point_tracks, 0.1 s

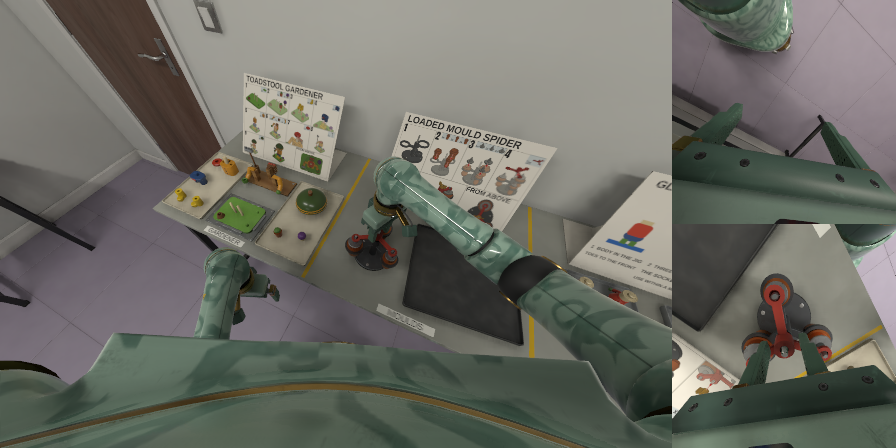R 118 25 620, 0 55 83, -79 51 -34, 40. L -231 208 648, 0 55 83, -100 -4 3, 110. Base. Camera 659, 0 -55 -83
0: (386.3, 205.0, 0.520)
1: (385.6, 226.3, 0.630)
2: (369.8, 237.8, 0.609)
10: (240.6, 281.1, 0.548)
11: (233.1, 293.8, 0.650)
12: (277.5, 296.2, 0.646)
base: (0.000, 0.000, 0.000)

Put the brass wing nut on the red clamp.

0: (386.3, 204.5, 0.518)
1: (384.4, 226.8, 0.627)
2: (371.2, 236.4, 0.610)
10: (240.6, 281.1, 0.548)
11: (233.0, 293.8, 0.650)
12: (277.5, 296.2, 0.646)
